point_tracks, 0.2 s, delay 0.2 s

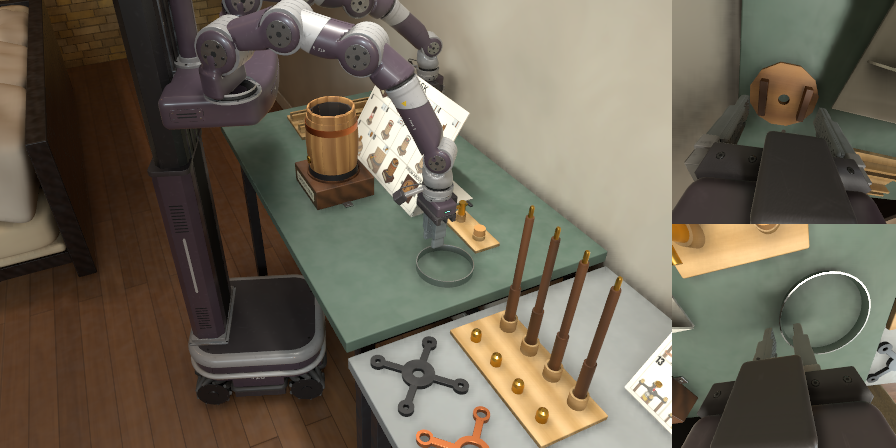R 230 32 1364, 4 80 60, 38 55 -75, 27. L 287 -361 1873, 3 80 60, -89 29 -35, 94. Base. Camera 1684, -4 -80 -60
0: (435.9, 194.6, 1.292)
1: (427.5, 231.1, 1.382)
2: (437.6, 242.4, 1.347)
10: (426.3, 76.1, 1.801)
11: (408.9, 115.4, 1.853)
12: (438.3, 107.5, 1.893)
base: (0.000, 0.000, 0.000)

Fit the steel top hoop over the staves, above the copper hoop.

0: (432.7, 202.3, 1.309)
1: (425.0, 238.1, 1.399)
2: (435.0, 249.2, 1.364)
10: (426.2, 76.1, 1.801)
11: (408.8, 115.3, 1.853)
12: (438.3, 107.4, 1.893)
